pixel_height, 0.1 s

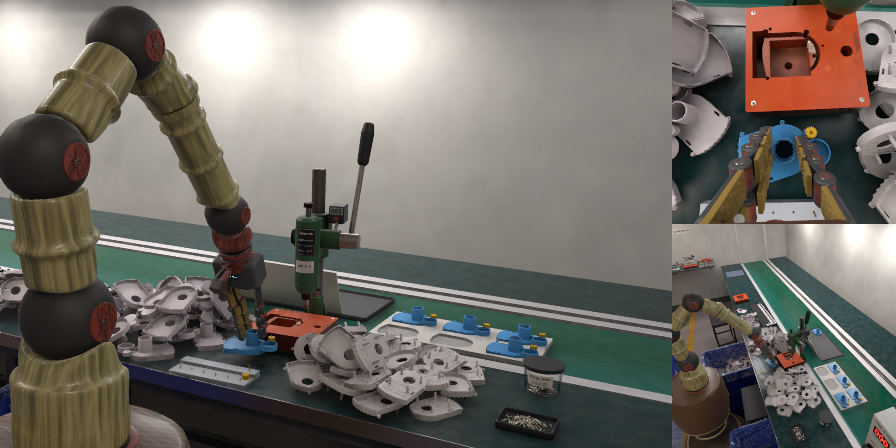R -154 526 1508, 14 93 35, 93 -1 -36, 27. Base. Camera 596, 1 20 98, 100 -3 0

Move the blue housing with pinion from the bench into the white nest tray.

R262305118500504500489 B500500500
